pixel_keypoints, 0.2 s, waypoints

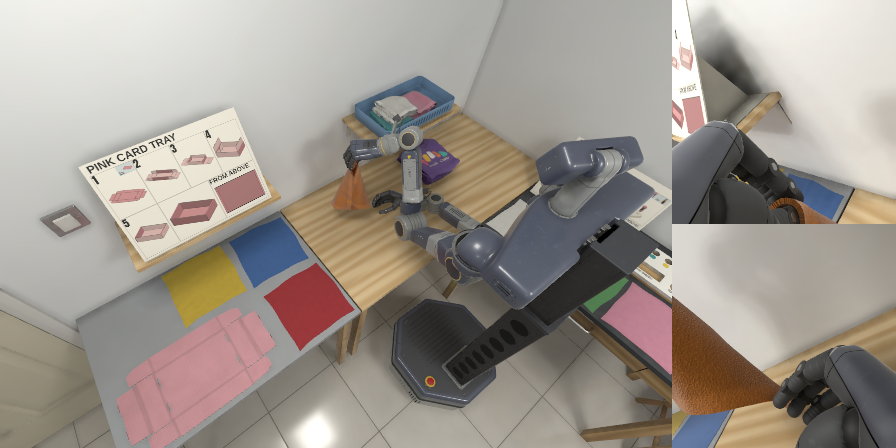R 179 -71 1430, -86 51 -11, -50 -74 45, 36, tips 15 21 124, 21 72 125, 4 72 125, -13 72 122, -28 75 109. L 55 -224 1193, -34 39 85, 93 23 27, 0, tips 14 -38 125, 21 -51 126, 4 -50 126, -13 -47 122, -27 -49 110. Base. Camera 1225, 2 -58 -81

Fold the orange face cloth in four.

R570457484547481484540461490t500499500i500500500m500500501r500500500l500500500 L526371505514399508509398506t503479492i498512495m500505497r500500500l500500500 B500499500
